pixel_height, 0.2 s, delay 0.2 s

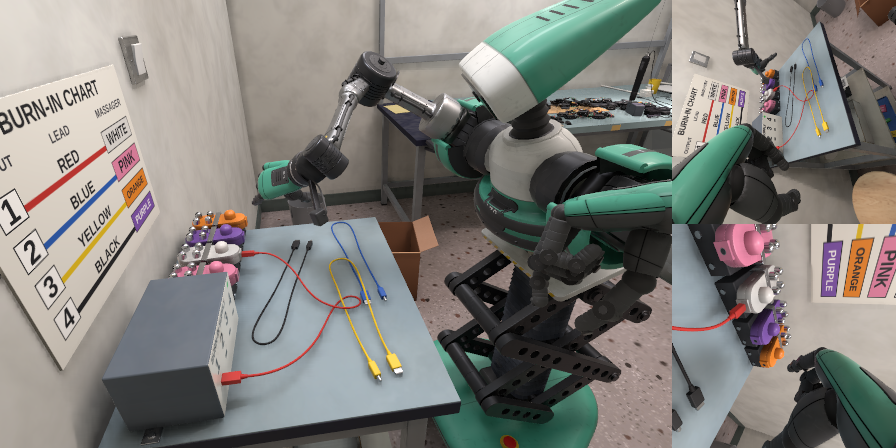R -140 361 751, -4 67 74, -100 0 -6, 72, tips 15 -12 123, 15 106 124, 6 44 74, -10 40 66, -22 39 59. L 200 245 261, -36 91 -22, 56 1 -83, 14, tips 15 -27 124, 15 -68 126, 6 -44 74, -10 -41 66, -22 -39 60. Base. Camera 489, -2 49 87, 100 4 0

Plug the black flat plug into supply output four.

R288207113493520500500t500500500i500500500m500500500r500500501l500501500 L563305244500500500499t500500500i500500500m500500500r500500499l500500500 B500500500
